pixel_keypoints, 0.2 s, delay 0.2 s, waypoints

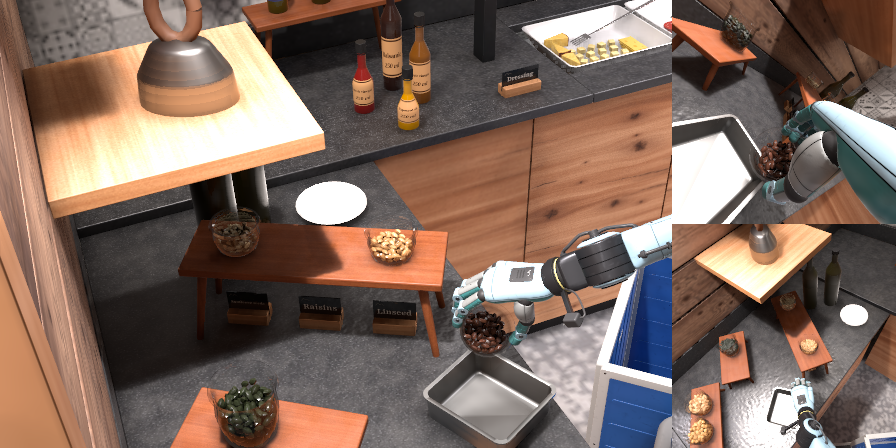R 270 184 1616, -16 67 72, -94 -32 8, 83, tips 19 7 148, 25 109 149, 4 105 149, -15 102 145, -33 104 130. Camera 1275, -7 -80 -60

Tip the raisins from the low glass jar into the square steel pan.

R670589500674665500627640499t502531497i499482500m500489499r500500500l500501500
